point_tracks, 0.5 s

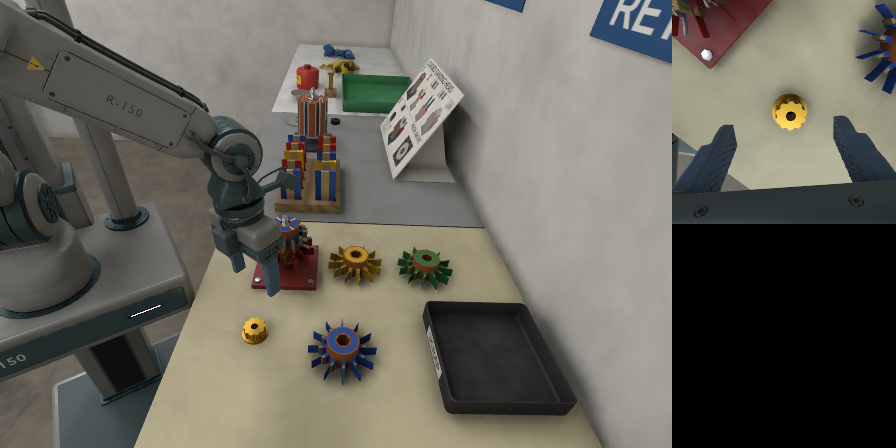R -133 85 593, 2 81 59, 77 36 -53, 76. Base. Camera 551, 4 -80 -60
0: (241.3, 214.6, 0.522)
1: (235.9, 262.2, 0.618)
2: (274.0, 287.9, 0.568)
base: (0.000, 0.000, 0.000)

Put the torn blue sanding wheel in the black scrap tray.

0: (246.2, 148.8, 0.569)
1: (271.7, 199.6, 0.673)
2: (270.5, 226.4, 0.592)
